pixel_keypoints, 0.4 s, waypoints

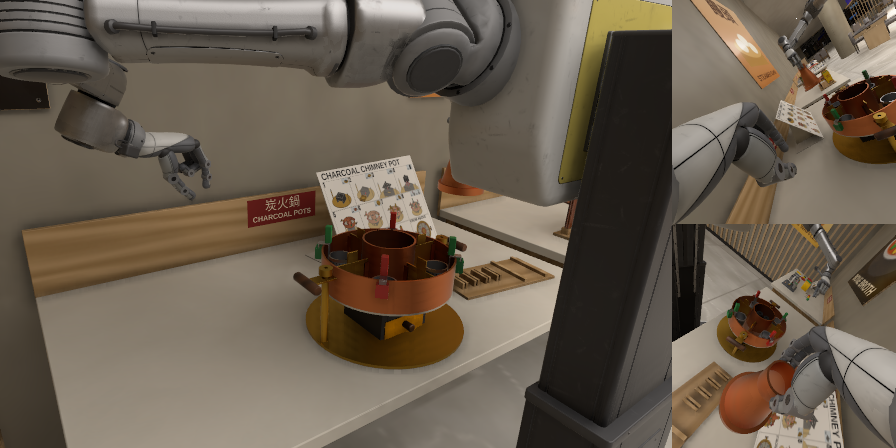R 350 -244 1263, -3 94 35, -81 18 -56, 45, tips 13 19 134, 26 82 136, 7 80 135, -11 46 60. L -272 -72 928, 24 75 61, -61 61 -51, 10, tips 15 -32 135, 17 -69 135, 7 -47 80, -11 -44 71. Base. Camera 577, 3 -94 -34

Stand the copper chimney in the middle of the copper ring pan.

R613288397612363402601366400t504541486i497478495m499480493r500500501 L334365500355452498368437501t500500500i500500500m500500500r500500500 B500500500
